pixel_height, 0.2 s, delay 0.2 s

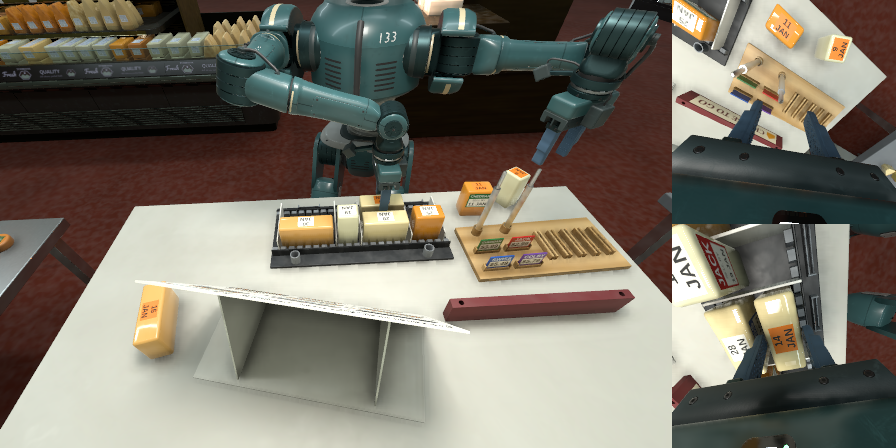R 105 504 561, 0 100 0, -5 0 100, 49. L 428 348 516, 0 100 0, 91 0 41, 57. Base. Camera 595, -1 73 69, 100 2 0

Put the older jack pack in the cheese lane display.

R363177147500494500500 L555146262500500500500 B500500500
